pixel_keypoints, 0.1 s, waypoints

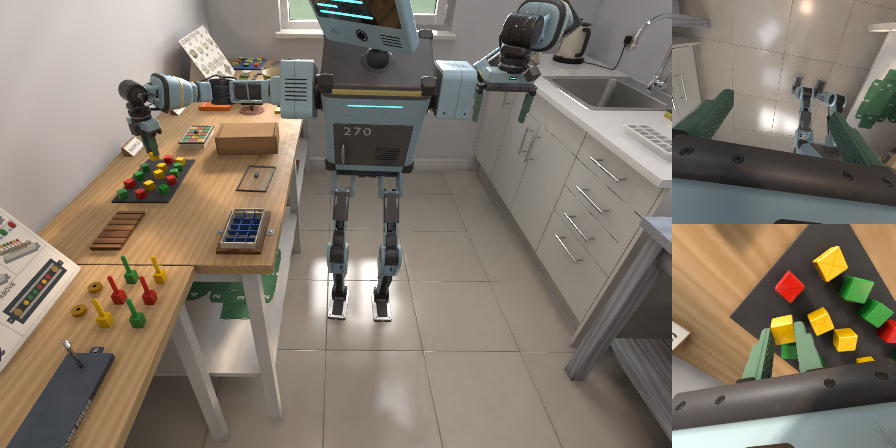R -651 -258 1348, 0 79 61, 85 33 -42, 24. L 430 -283 1005, -1 80 60, -100 -4 5, 110. Base. Camera 675, 1 -80 -60

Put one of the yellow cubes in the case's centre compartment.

R312337461319385462325389465 L673269500 B500500500
